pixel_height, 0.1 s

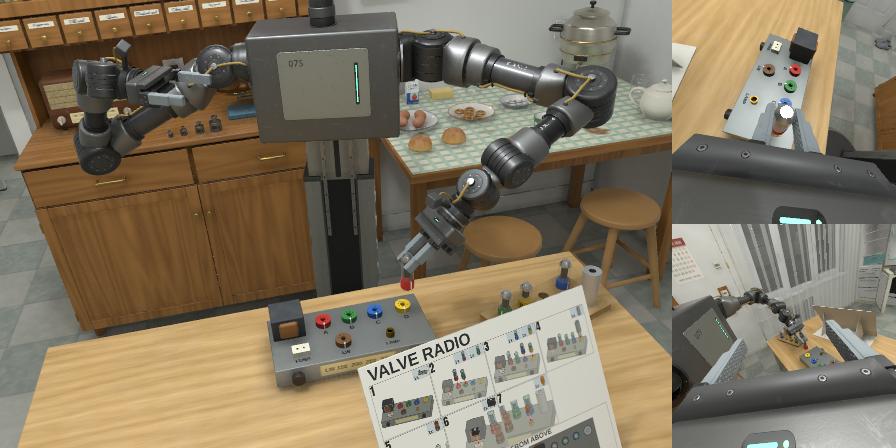R -325 389 1185, 96 7 -27, -27 2 -96, 110. L 98 735 1013, -73 64 -24, -32 -1 95, 25. Base. Camera 912, -4 53 85, 100 7 0

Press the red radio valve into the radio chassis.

R191088523500500500500 L379268171500516500489 B500500500
